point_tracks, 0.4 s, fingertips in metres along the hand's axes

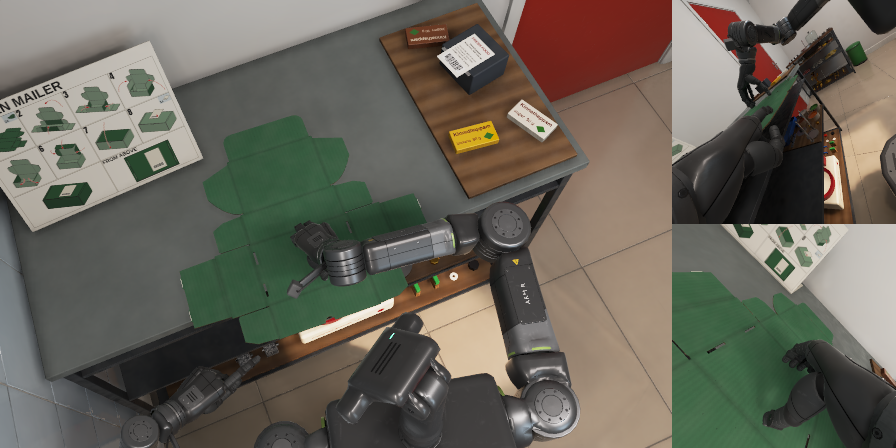R -52 74 1388, 1 38 92, -57 -76 32, 80, tips 15 -1 125, 21 94 125, 4 94 125, -12 95 122, -27 94 108. L -221 343 1351, 33 9 94, -62 77 14, 0, tips 27 -84 87, 27 -143 97, 5 -40 64, -10 -38 59, -21 -37 55. Base. Camera 2191, -4 -41 -91
0: (307.7, 237.2, 1.277)
1: (323.8, 275.7, 1.372)
2: (297.8, 239.7, 1.404)
3 thumb: (0.015, -0.001, 0.125)
4 index: (0.021, 0.094, 0.125)
5 middle: (0.004, 0.094, 0.125)
6 ring: (-0.012, 0.095, 0.122)
7 little: (-0.027, 0.094, 0.108)
10: (198.8, 396.6, 1.238)
11: (226.2, 391.0, 1.352)
12: (231.9, 383.9, 1.349)
13 thumb: (0.027, -0.084, 0.087)
14 index: (0.027, -0.143, 0.097)
15 middle: (0.005, -0.040, 0.064)
16 ring: (-0.010, -0.038, 0.059)
17 little: (-0.021, -0.037, 0.055)
base: (0.000, 0.000, 0.000)

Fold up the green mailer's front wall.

0: (307.6, 237.2, 1.278)
1: (323.8, 275.7, 1.373)
2: (297.8, 239.8, 1.405)
5 middle: (0.004, 0.093, 0.125)
7 little: (-0.028, 0.096, 0.106)
10: (201.8, 396.2, 1.239)
11: (230.0, 390.1, 1.353)
12: (235.6, 383.1, 1.350)
14 index: (0.026, -0.143, 0.097)
15 middle: (0.005, -0.040, 0.063)
17 little: (-0.020, -0.038, 0.055)
